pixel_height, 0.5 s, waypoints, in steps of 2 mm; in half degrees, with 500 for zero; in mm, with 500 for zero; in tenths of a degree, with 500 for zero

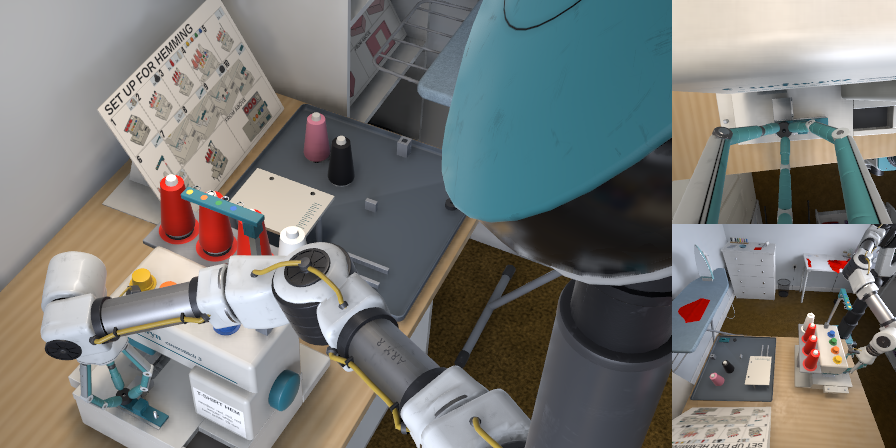R -338 1354 927, 5 99 9, 43 6 -90, 15, tips 0 -14 199, 13 7 200, -10 8 198. Base. Camera 2243, 0 72 69, 100 0 0

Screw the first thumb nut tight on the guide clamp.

R123392442508648513503t500500500i500501500m494498502 B500500500
